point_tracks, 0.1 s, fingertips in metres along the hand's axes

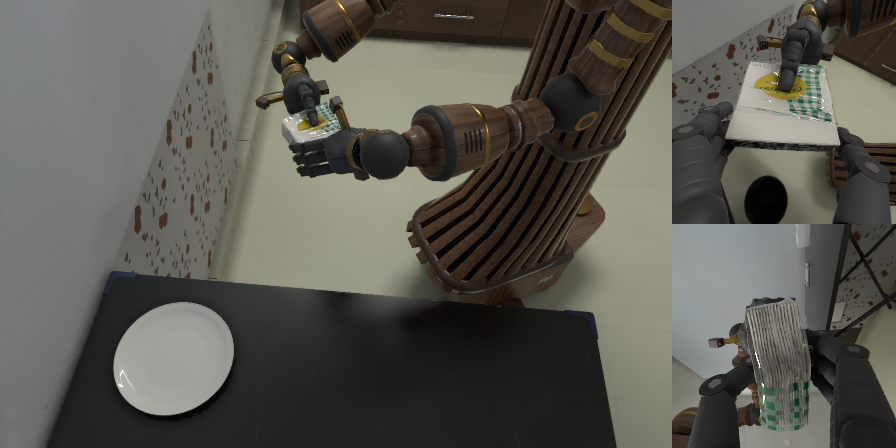R -43 -188 1137, 26 76 -59, 4 60 80, 29, tips 0 -24 144, 23 22 146, 0 23 146, -23 23 146. L -13 -148 1098, -38 -18 91, 88 -39 29, 114, tips 0 67 145, 23 -65 147, 0 -65 147, -23 -65 146. Camera 1713, 1 -58 -82
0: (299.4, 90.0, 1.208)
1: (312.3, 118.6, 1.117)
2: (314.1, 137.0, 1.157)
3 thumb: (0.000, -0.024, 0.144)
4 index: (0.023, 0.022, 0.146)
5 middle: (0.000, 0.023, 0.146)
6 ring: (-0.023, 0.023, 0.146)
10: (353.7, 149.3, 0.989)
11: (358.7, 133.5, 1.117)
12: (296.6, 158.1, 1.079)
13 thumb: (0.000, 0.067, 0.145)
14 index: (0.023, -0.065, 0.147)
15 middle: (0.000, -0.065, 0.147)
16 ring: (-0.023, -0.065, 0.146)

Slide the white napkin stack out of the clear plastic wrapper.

0: (299.4, 90.0, 1.208)
1: (312.6, 121.4, 1.123)
2: (313.8, 134.3, 1.151)
3 thumb: (0.000, -0.012, 0.140)
4 index: (0.023, 0.017, 0.144)
5 middle: (0.000, 0.016, 0.144)
6 ring: (-0.023, 0.017, 0.145)
10: (353.8, 149.4, 0.988)
11: (355.5, 134.7, 1.114)
12: (300.3, 156.7, 1.080)
13 thumb: (0.000, 0.061, 0.145)
14 index: (0.023, -0.060, 0.147)
15 middle: (0.000, -0.056, 0.147)
16 ring: (-0.023, -0.059, 0.146)
